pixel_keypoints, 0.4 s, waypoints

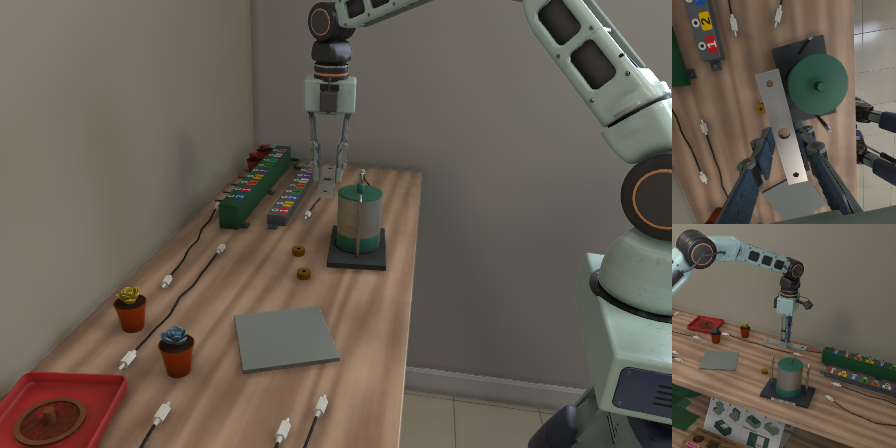R -16 -105 1101, -4 92 40, 100 5 -4, 29. Base. Camera 1391, 3 -91 -40

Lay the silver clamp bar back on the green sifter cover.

R525326534513412532532414532 B500500500
